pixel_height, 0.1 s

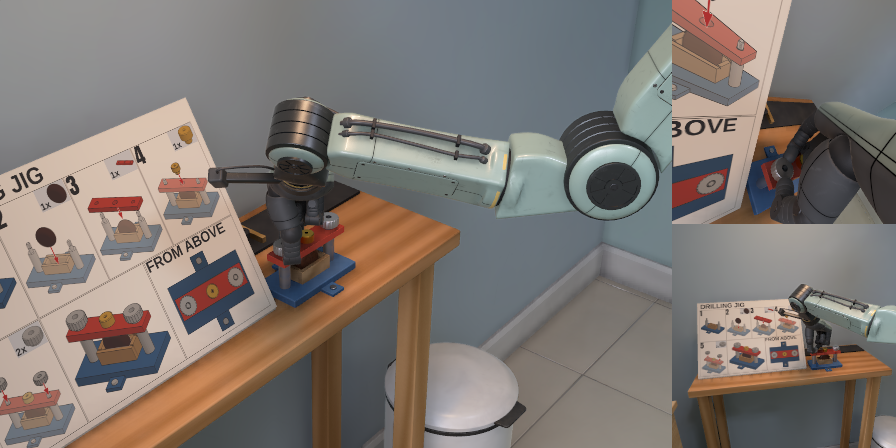R -62 734 1172, 0 100 1, -3 -1 100, 10, tips 18 36 128, 24 75 131, 8 54 76, -14 52 67. Base. Camera 801, 0 51 86, 100 0 0

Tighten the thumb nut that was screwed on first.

R286250067500501500490t503508497i501492497m500500500r500500500 B500500500
